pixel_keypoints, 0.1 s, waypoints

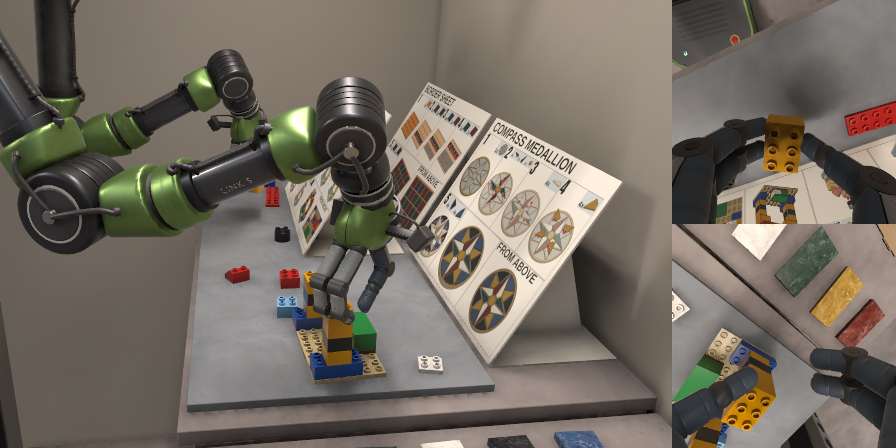R 18 109 785, -16 97 19, -53 8 -84, 40, tips 0 -29 129, 12 28 130, -12 28 131. L -183 -91 1391, -3 94 34, 33 -31 89, 25, tips 0 21 144, 12 -21 146, -12 -21 146. Base. Camera 495, 3 -94 -34

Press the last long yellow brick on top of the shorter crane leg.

R543518481542670460545683444t500499500i500500500m500500500 L426359404432450401421454410t500470485i500525490m500525490 B500501500
